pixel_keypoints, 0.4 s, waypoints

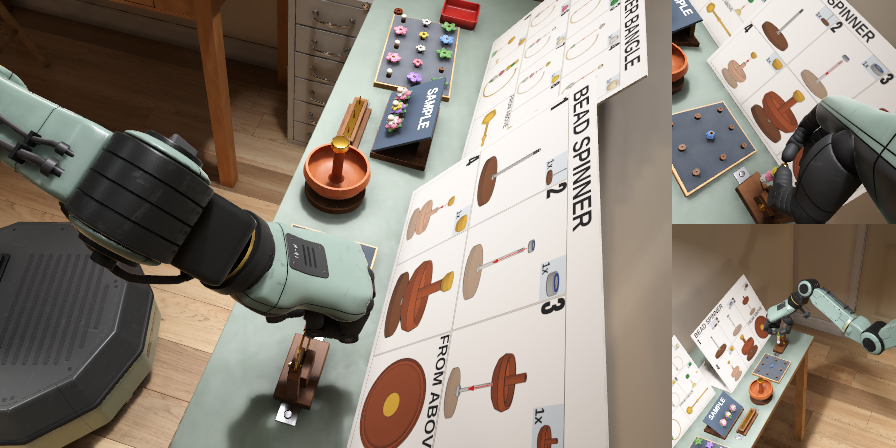R -24 96 546, -8 60 80, 98 -8 16, 1, tips 23 41 127, 24 70 130, 8 54 84, -13 50 75. Camera 598, 8 -60 -80

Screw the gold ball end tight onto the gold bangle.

R483540499469636500485633498t487504500i511496500m500500500r500500500
